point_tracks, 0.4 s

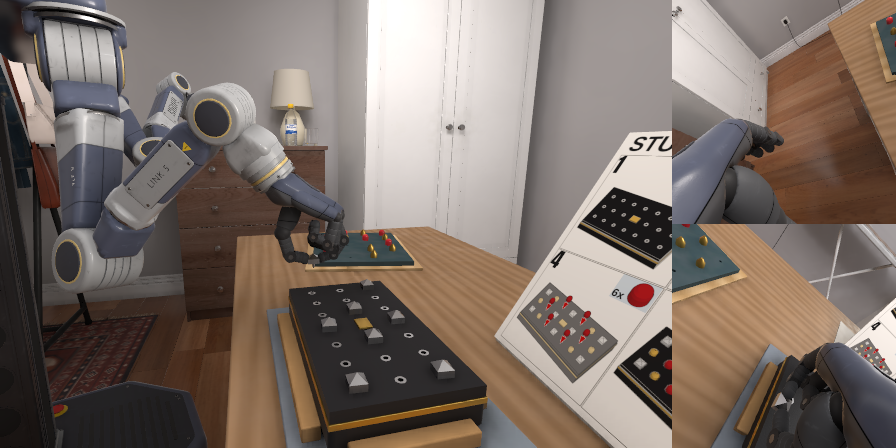R -31 60 532, 0 98 20, 97 -5 25, 5, tips 18 32 107, 18 59 108, 7 45 63, -10 43 56, -22 42 50. L -335 -175 1092, 1 98 20, -85 11 -51, 96, tips 15 12 123, 21 -106 124, 4 -106 125, -13 -107 122, -28 -104 102. Base. Camera 248, 0 -98 -21
0: (312.4, 181.1, 0.507)
1: (305.1, 265.3, 0.529)
2: (321.9, 263.9, 0.535)
3: (0.018, 0.032, 0.107)
4: (0.018, 0.059, 0.108)
5: (0.007, 0.045, 0.063)
6: (-0.010, 0.043, 0.056)
7: (-0.022, 0.042, 0.050)
10: (218.6, 121.7, 1.068)
11: (201.1, 164.3, 1.062)
12: (240.8, 163.2, 1.121)
13: (0.015, 0.012, 0.123)
14: (0.021, -0.106, 0.124)
15: (0.004, -0.106, 0.125)
16: (-0.013, -0.107, 0.122)
17: (-0.028, -0.104, 0.102)
base: (0.000, 0.000, 0.000)

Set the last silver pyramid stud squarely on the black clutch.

0: (311.1, 189.0, 0.479)
1: (304.8, 277.4, 0.501)
2: (319.2, 276.2, 0.506)
3: (0.019, 0.040, 0.103)
4: (0.019, 0.052, 0.104)
6: (-0.011, 0.043, 0.055)
7: (-0.021, 0.041, 0.051)
10: (218.7, 121.8, 1.068)
11: (201.2, 164.4, 1.063)
12: (240.9, 163.3, 1.122)
